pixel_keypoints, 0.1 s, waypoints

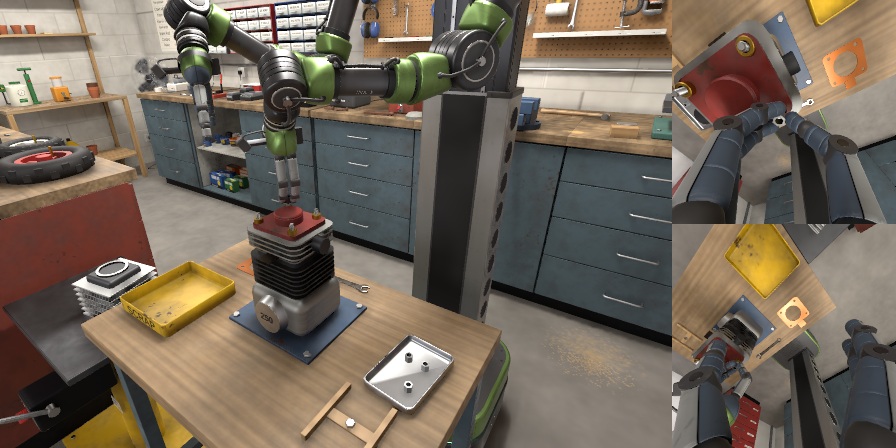R -275 -208 826, 4 90 44, -28 -41 87, 126, tips 0 -75 146, 12 74 147, -12 74 147. L -101 -61 791, 4 90 43, -31 -40 86, 2, tips 0 9 145, 12 -7 146, -12 -12 146. Base. Camera 549, -4 -90 -44

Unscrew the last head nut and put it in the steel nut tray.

R360263500371364500371344500i500500500m500500500 L444367499448453495451456504t500495498i500503499m500505498 B500500500
